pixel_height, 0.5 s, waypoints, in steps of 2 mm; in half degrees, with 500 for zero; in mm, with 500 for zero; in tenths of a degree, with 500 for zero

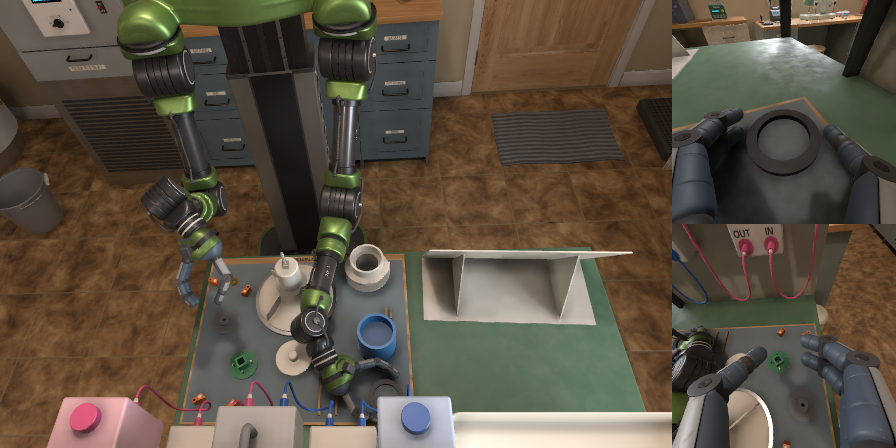R -370 929 513, 2 64 -77, -100 0 -2, 36, tips 0 -27 146, 12 26 146, -12 26 146. L 7 1154 365, 87 37 -32, -39 11 -91, 88, tips 0 53 146, 12 -52 147, -12 -52 147. Base. Camera 1983, -7 80 60, 100 9 0

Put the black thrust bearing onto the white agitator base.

R205298527500500500499t500500499i500500500m500500500 L383394414501500500472t500491500i500513500m500510500 B500500500
